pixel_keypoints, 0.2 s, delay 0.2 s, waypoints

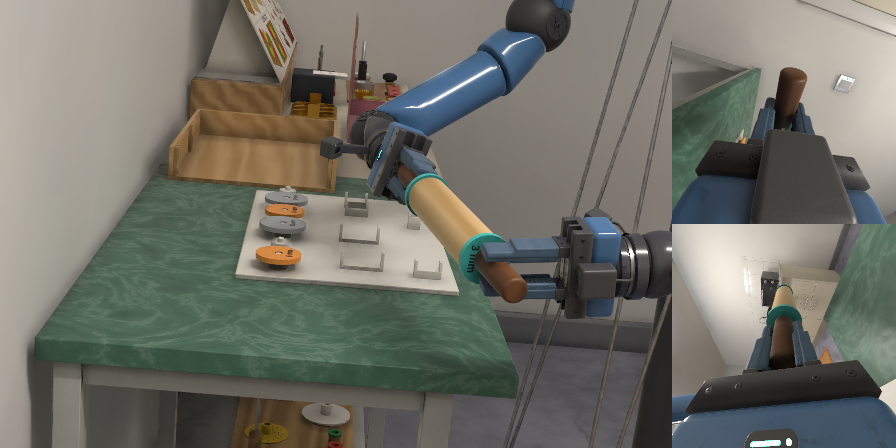R 105 -48 1387, 21 34 -91, -36 90 25, 27. L 162 47 1132, -100 2 -7, 1 -93 -36, 27. Base. Camera 476, 9 -96 -27

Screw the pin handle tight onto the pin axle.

R557400500581430502582452499 L770562500657552505656578496 B500500500
